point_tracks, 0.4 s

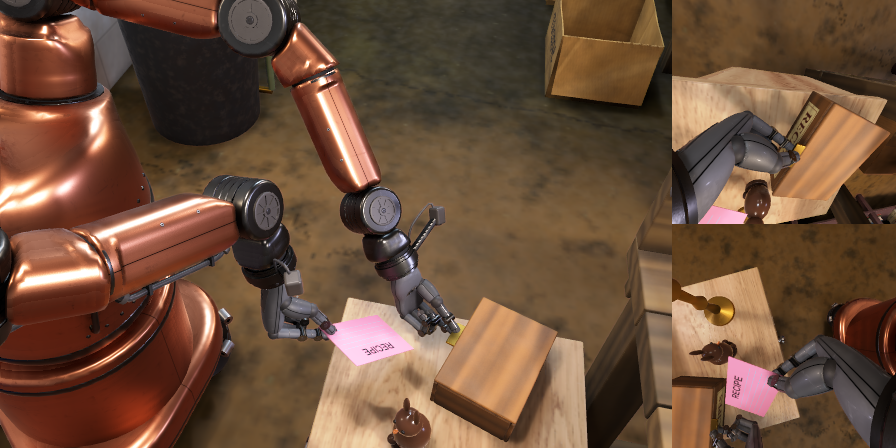R -15 141 801, 79 41 46, -59 72 37, 0, tips 13 31 104, 14 41 105, 5 38 53, -9 36 47. L 171 155 916, 70 65 -31, 16 -56 -81, 0, tips 13 -32 105, 14 -45 105, 5 -36 61, -9 -34 55. Camera 1394, 0 -68 -73
0: (243.8, 299.4, 0.746)
1: (327.6, 326.9, 0.797)
2: (318.7, 336.9, 0.804)
3: (0.013, 0.031, 0.104)
4: (0.014, 0.041, 0.105)
5: (0.005, 0.038, 0.053)
6: (-0.009, 0.036, 0.047)
10: (391.6, 273.1, 0.953)
11: (452.3, 324.7, 0.908)
12: (448.0, 330.3, 0.925)
13: (0.013, -0.032, 0.105)
14: (0.014, -0.045, 0.105)
15: (0.005, -0.036, 0.061)
16: (-0.009, -0.034, 0.055)

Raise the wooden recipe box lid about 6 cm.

0: (243.9, 299.4, 0.746)
1: (327.7, 326.9, 0.797)
2: (318.8, 336.9, 0.804)
3: (0.016, 0.041, 0.101)
4: (0.014, 0.039, 0.104)
6: (-0.009, 0.035, 0.047)
10: (389.8, 270.7, 0.953)
11: (450.0, 322.6, 0.908)
12: (445.7, 328.2, 0.924)
13: (0.014, -0.045, 0.101)
14: (0.016, -0.035, 0.102)
15: (0.005, -0.036, 0.057)
16: (-0.009, -0.034, 0.051)
